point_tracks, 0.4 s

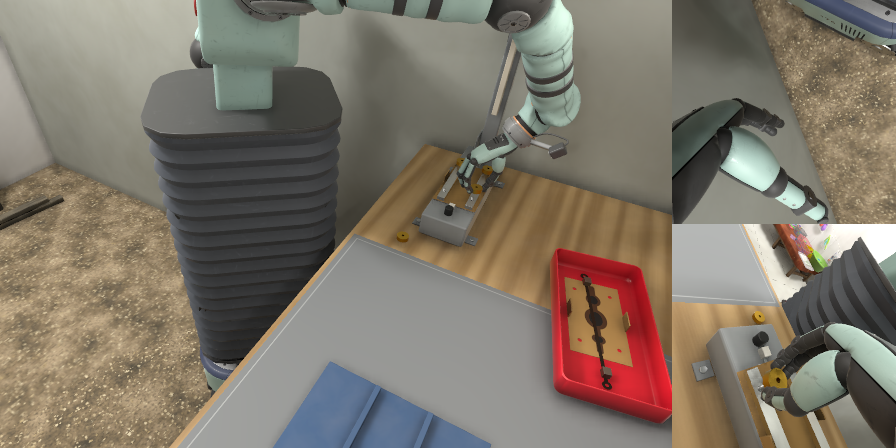R 286 -75 898, -4 77 64, -100 -2 -3, 17, tips 13 25 104, 20 55 105, 6 55 105. L -349 -144 1510, -75 38 55, -66 -49 -57, 81, tips 13 10 103, 18 -89 104, 3 -89 105. Base. Camera 1366, 3 -77 -64
0: (492.0, 132.8, 0.821)
1: (485.4, 186.2, 0.899)
2: (467.2, 185.8, 0.898)
3: (0.013, 0.025, 0.104)
4: (0.020, 0.055, 0.105)
5: (0.006, 0.055, 0.105)
10: (255.3, 164.8, 1.444)
11: (220.5, 172.5, 1.482)
12: (244.0, 188.6, 1.539)
13: (0.013, 0.010, 0.103)
14: (0.018, -0.089, 0.104)
15: (0.003, -0.089, 0.105)
base: (0.000, 0.000, 0.000)

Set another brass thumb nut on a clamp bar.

0: (490.1, 135.5, 0.828)
1: (480.2, 187.7, 0.907)
2: (470.0, 188.6, 0.903)
3: (0.014, 0.042, 0.098)
4: (0.019, 0.047, 0.102)
5: (0.005, 0.045, 0.101)
10: (255.2, 164.8, 1.444)
11: (220.4, 172.5, 1.481)
12: (244.0, 188.5, 1.538)
